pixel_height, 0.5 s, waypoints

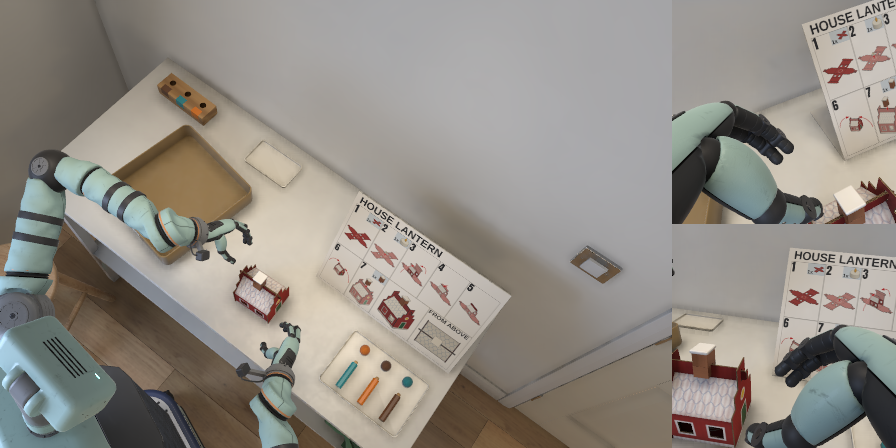R -42 1357 347, -40 74 54, 73 -9 68, 46, tips 13 10 104, 18 68 105, 3 69 105. L -126 1299 529, 41 86 -30, -55 -3 -83, 43, tips 13 -11 105, 18 -67 105, 3 -67 105. Base. Camera 1549, 6 91 42, 100 -7 0

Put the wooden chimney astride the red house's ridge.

done
